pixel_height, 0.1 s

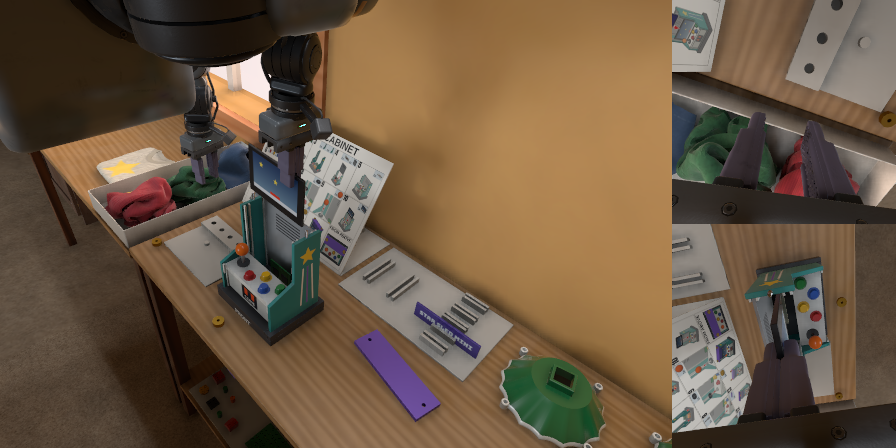R -57 380 634, -2 100 3, -71 1 -70, 4. L -308 587 967, 0 100 1, -59 0 -81, 33. Base. Camera 728, 3 60 80, 100 -6 0

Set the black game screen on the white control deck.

R282184330500500501496 L206174142 B500500500
